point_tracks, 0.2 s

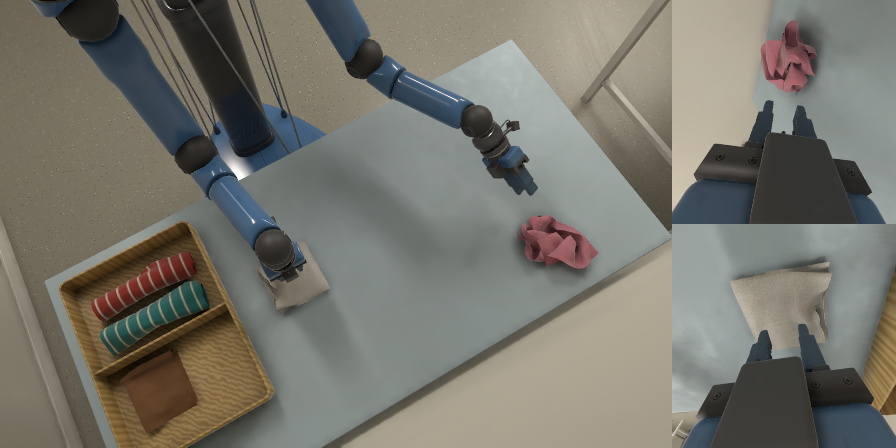R -116 116 1279, 6 30 95, -87 48 -9, 41. L 473 -90 1286, 65 68 35, -40 -10 91, 31. Base. Camera 1318, -4 -31 -95
0: (280.6, 258.1, 1.165)
1: (299.1, 263.6, 1.282)
2: (277.6, 275.4, 1.276)
10: (498.7, 152.3, 1.243)
11: (517.0, 186.8, 1.309)
12: (531.9, 187.5, 1.262)
base: (0.000, 0.000, 0.000)

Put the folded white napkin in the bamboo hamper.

0: (291.7, 253.4, 1.175)
1: (308.9, 259.3, 1.292)
2: (286.5, 271.5, 1.285)
